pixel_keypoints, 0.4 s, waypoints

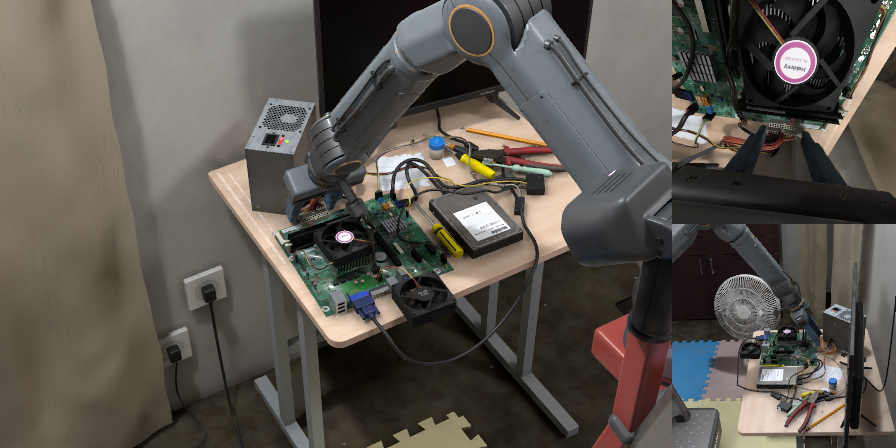R -44 -28 1962, -18 34 92, -91 31 -29, 61. Camera 1312, -4 -74 -67

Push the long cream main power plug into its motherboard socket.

R485438499
